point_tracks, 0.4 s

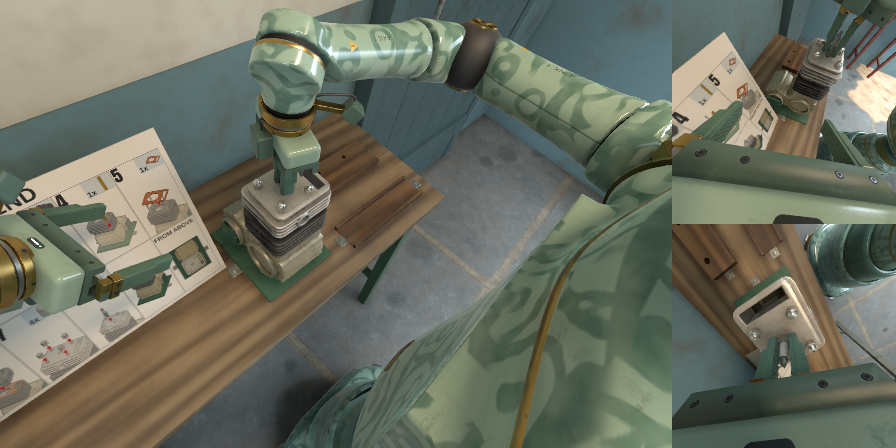R -79 -65 563, -15 54 83, 43 79 -43, 15. L -263 17 465, 37 -21 91, 82 53 -21, 110. Base. Camera 1457, 15 -54 -83
0: (286.4, 119.7, 0.463)
1: (279.0, 171.9, 0.570)
2: (287.5, 188.9, 0.555)
10: (15.9, 265.7, 0.356)
11: (162.8, 264.9, 0.451)
12: (90.9, 209.0, 0.479)
base: (0.000, 0.000, 0.000)

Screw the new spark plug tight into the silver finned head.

0: (286.1, 120.0, 0.464)
1: (273.3, 171.2, 0.571)
2: (292.6, 190.1, 0.557)
10: (15.9, 265.4, 0.357)
11: (162.8, 264.7, 0.451)
12: (90.9, 208.9, 0.479)
